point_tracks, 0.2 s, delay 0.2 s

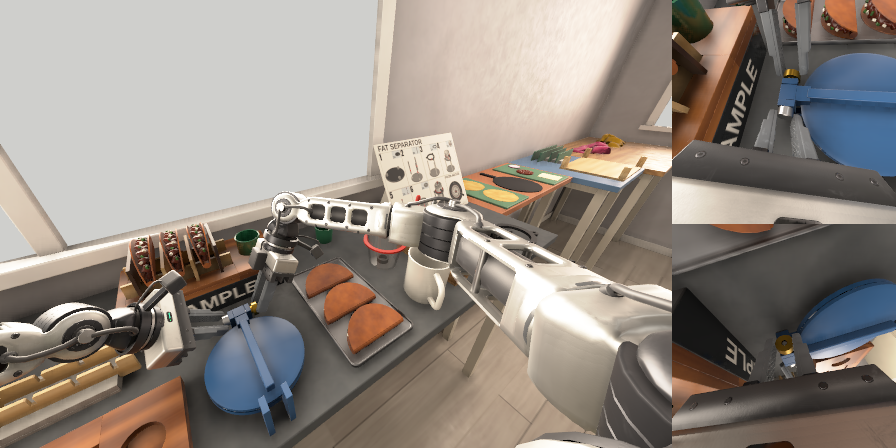R -159 162 515, -34 93 13, 56 31 -77, 24. L -229 193 478, 46 30 84, 53 67 -53, 20. Base. Head -32 30. Camera 444, 0 -87 -50
0: (276.5, 247.8, 0.499)
1: (255.8, 294.7, 0.532)
2: (262.6, 306.3, 0.498)
10: (149.9, 325.9, 0.377)
11: (220.2, 331.8, 0.467)
12: (214.5, 313.6, 0.488)
base: (0.000, 0.000, 0.000)
head: (-0.566, 0.525)

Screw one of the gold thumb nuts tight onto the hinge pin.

0: (275.9, 248.0, 0.507)
1: (257.7, 297.6, 0.531)
2: (262.8, 305.8, 0.504)
10: (150.2, 324.8, 0.379)
11: (219.8, 328.8, 0.471)
12: (214.8, 313.3, 0.489)
head: (-0.565, 0.525)
